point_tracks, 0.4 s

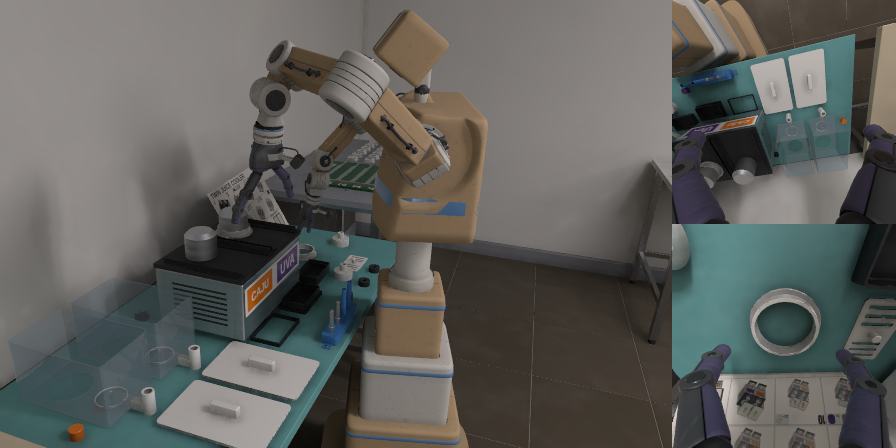R -127 45 2025, -27 86 44, -34 34 -88, 124, tips 0 -71 146, 0 69 146. L -150 -31 1140, -10 91 41, -49 31 -81, 126, tips 0 94 133, 0 -94 134. Base. Camera 868, 3 -93 -37
0: (308.9, 207.0, 1.972)
1: (308.2, 228.3, 2.088)
2: (293.1, 242.2, 1.962)
3: (0.000, -0.071, 0.146)
4: (0.000, 0.069, 0.146)
10: (266.3, 153.3, 1.091)
11: (241.6, 218.8, 1.080)
12: (283.5, 198.6, 1.199)
13: (0.000, 0.094, 0.133)
14: (0.000, -0.094, 0.134)
base: (0.000, 0.000, 0.000)

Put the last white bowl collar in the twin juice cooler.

0: (308.5, 211.9, 1.978)
1: (307.8, 232.9, 2.093)
2: (292.6, 247.0, 1.967)
4: (0.000, 0.070, 0.146)
10: (266.1, 153.3, 1.091)
11: (241.5, 218.9, 1.080)
12: (283.4, 198.7, 1.199)
14: (0.000, -0.093, 0.133)
